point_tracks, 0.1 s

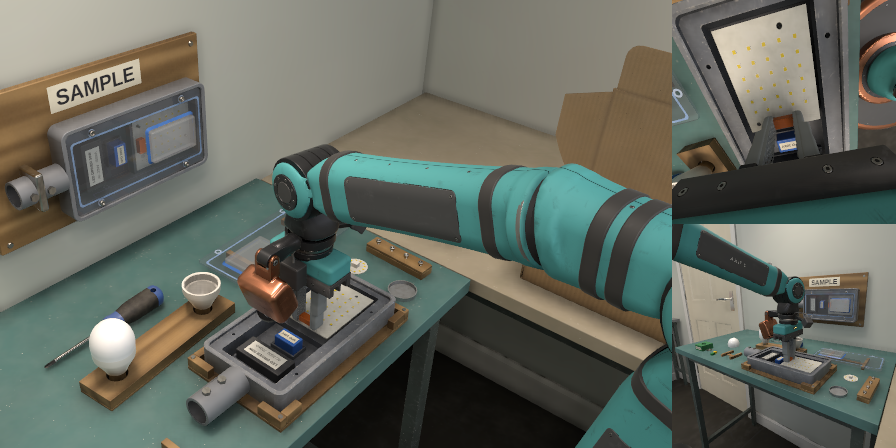R -41 133 1066, -5 83 55, 78 37 -50, 23. Camera 751, 5 -83 -55
0: (309.1, 246.7, 1.001)
1: (295.6, 307.6, 1.077)
2: (318.1, 320.5, 1.056)

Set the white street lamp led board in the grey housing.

0: (308.5, 252.4, 1.005)
1: (301.0, 316.0, 1.076)
2: (311.5, 322.1, 1.066)
